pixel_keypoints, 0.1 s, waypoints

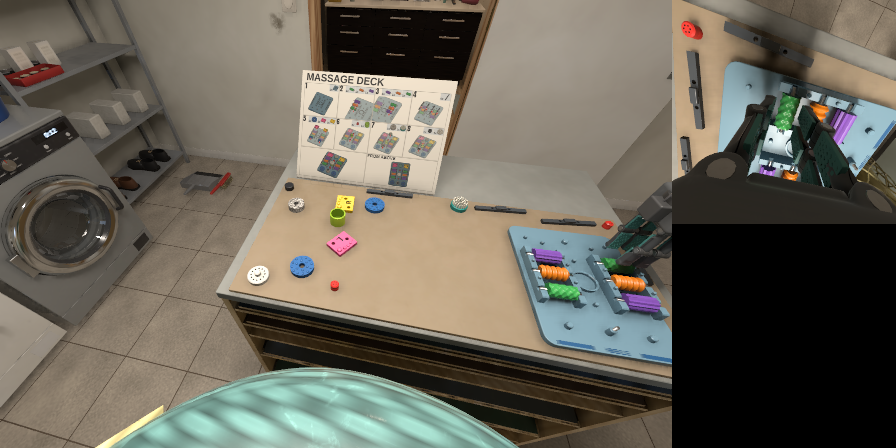R 601 54 569, 0 68 73, -18 72 -67, 32. Camera 538, 0 -69 -73

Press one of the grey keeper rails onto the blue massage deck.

R831435543781492531782515541
